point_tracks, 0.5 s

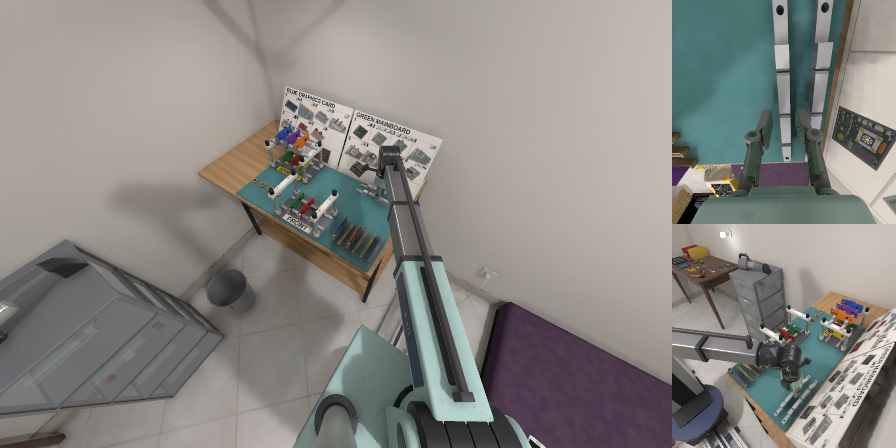R 202 -132 1037, 0 57 82, 56 -68 47, 30. Base. Camera 826, 0 -57 -82
0: (383.1, 175.2, 0.938)
1: (376.1, 197.9, 1.025)
2: (381.1, 191.2, 1.049)
base: (0.000, 0.000, 0.000)

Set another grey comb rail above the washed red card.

0: (382.3, 178.6, 0.954)
1: (375.4, 200.7, 1.041)
2: (380.4, 194.0, 1.065)
